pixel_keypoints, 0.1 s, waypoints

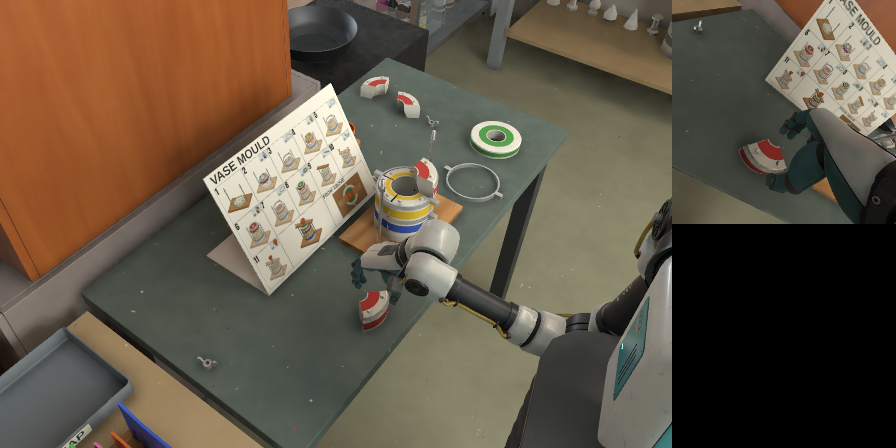R 83 134 1333, 0 69 73, -81 -43 41, 63, tips 15 8 124, 24 86 125, 6 86 125, -10 41 65, -21 39 60. Base. Camera 1148, 0 -69 -72

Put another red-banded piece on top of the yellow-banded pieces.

R542542503558615502522585504t500500500i500500500m500500500r500500500l500500500 B500500499
